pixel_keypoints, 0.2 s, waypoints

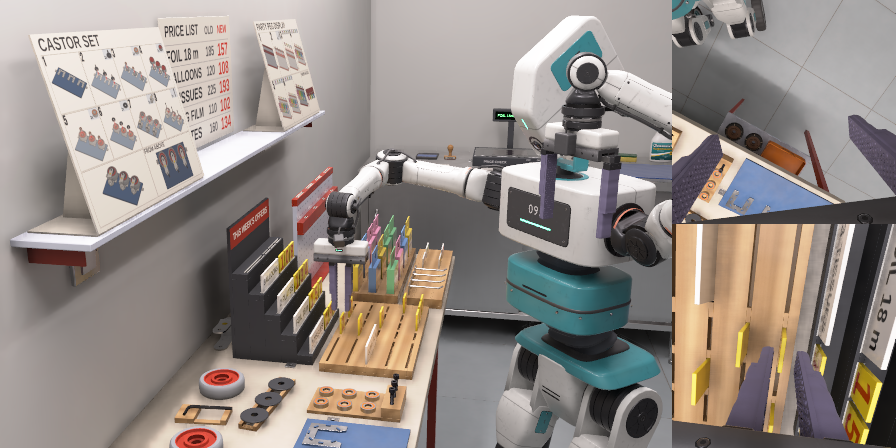R 13 203 1895, 0 96 27, -98 -6 21, 22. L 418 -5 1331, 1 96 28, 45 24 -86, 128. Base. Camera 807, -1 -96 -27

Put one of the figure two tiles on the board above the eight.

R505553501513622501497620501 L740394500 B500500500
